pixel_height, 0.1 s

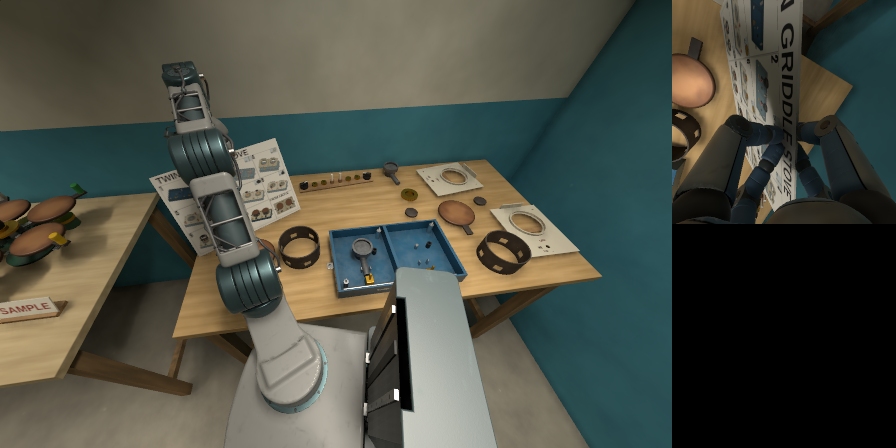R -392 452 681, -6 99 13, 18 -11 98, 13, tips 0 -14 153, 17 0 156, 0 18 157, -13 0 153. Base. Head -83 49. Camera 713, 0 75 66, 100 0 0

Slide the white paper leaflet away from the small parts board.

R220160256504500503487t499502500i488498494m497485492r508497496
